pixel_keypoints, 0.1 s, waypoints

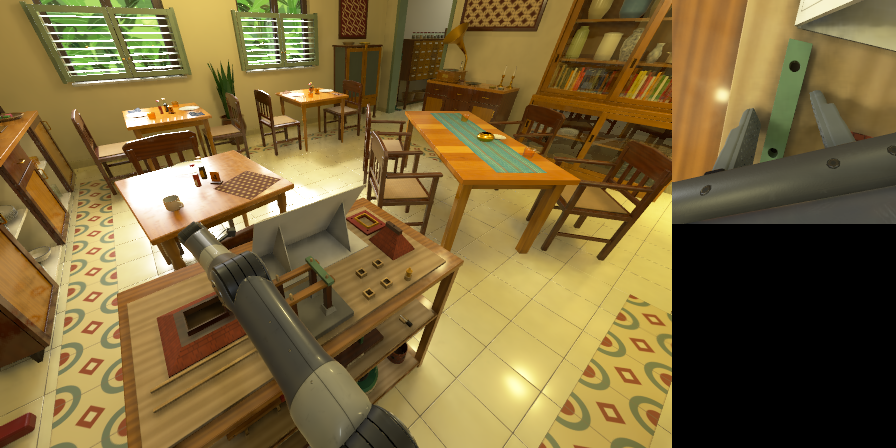R -375 159 953, 16 55 82, 91 24 -34, 51. Base. Camera 719, 0 -81 -59

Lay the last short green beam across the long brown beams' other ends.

R378541500393563492398566508 B500500500
